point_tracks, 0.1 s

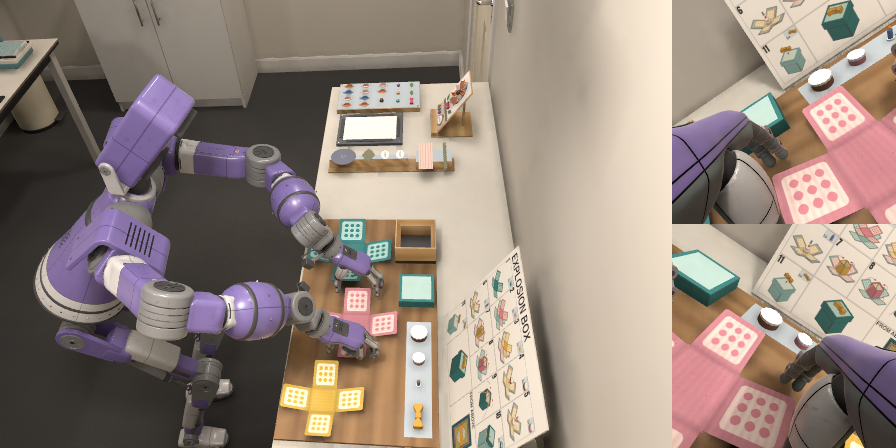R 37 298 1438, 10 66 74, 99 1 -14, 85, tips 15 -3 124, 24 96 126, 6 96 125, -10 40 66. L 55 168 1564, 8 74 67, -99 -1 14, 84, tips 15 2 124, 24 -97 125, 6 -97 125, -10 -40 66. Base. Camera 1269, -10 -70 -71
0: (346.1, 321.8, 1.349)
1: (328.6, 348.5, 1.446)
2: (372.5, 350.1, 1.431)
3: (0.015, -0.003, 0.124)
4: (0.024, 0.096, 0.126)
5: (0.006, 0.096, 0.125)
6: (-0.010, 0.040, 0.066)
10: (353.5, 255.5, 1.484)
11: (336.5, 287.8, 1.572)
12: (376.8, 289.0, 1.557)
13: (0.015, 0.002, 0.124)
14: (0.024, -0.097, 0.125)
15: (0.006, -0.097, 0.125)
16: (-0.010, -0.040, 0.066)
base: (0.000, 0.000, 0.000)

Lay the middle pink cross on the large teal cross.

0: (346.8, 326.3, 1.361)
1: (329.3, 352.4, 1.458)
2: (372.9, 354.0, 1.443)
4: (0.024, 0.097, 0.126)
5: (0.006, 0.097, 0.125)
10: (353.7, 260.0, 1.497)
11: (337.2, 292.0, 1.584)
12: (377.1, 293.0, 1.569)
14: (0.024, -0.096, 0.126)
